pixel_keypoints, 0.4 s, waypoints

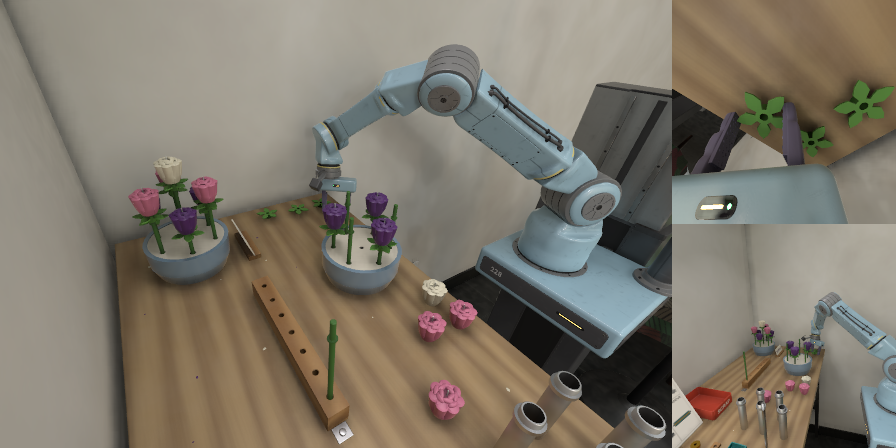R -26 -45 901, -6 94 34, -99 -9 7, 51. Base. Camera 482, 3 -84 -54

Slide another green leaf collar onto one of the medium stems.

R501362386504440381483431408 B500500500
